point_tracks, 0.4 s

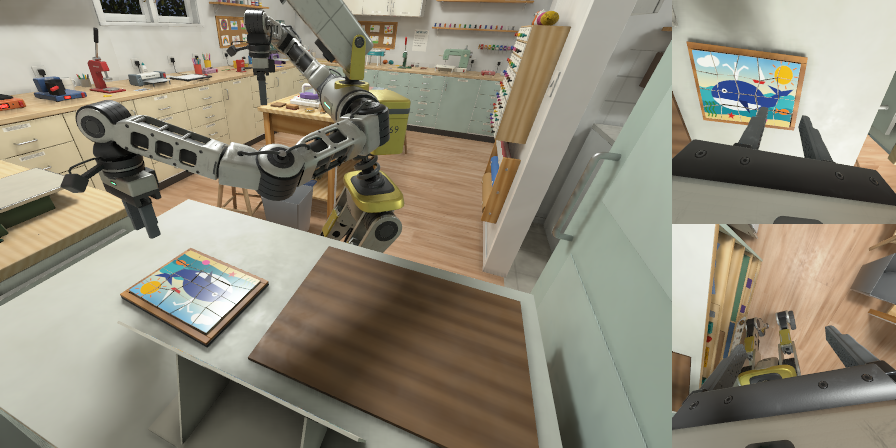R -244 -423 1009, -4 83 55, -22 -55 81, 110. L -386 6 613, -2 85 53, -84 -30 46, 44. Base. Camera 510, 4 -83 -55
0: (258.5, 55.6, 0.943)
1: (262.7, 100.7, 0.956)
2: (261.7, 92.6, 1.061)
10: (124.0, 170.8, 0.549)
11: (136.4, 221.4, 0.628)
12: (153.8, 231.2, 0.598)
base: (0.000, 0.000, 0.000)

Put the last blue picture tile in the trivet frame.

0: (258.6, 55.7, 0.943)
1: (262.8, 100.8, 0.956)
2: (261.7, 92.7, 1.062)
10: (141.7, 166.4, 0.570)
11: (151.3, 214.9, 0.650)
12: (168.9, 224.7, 0.622)
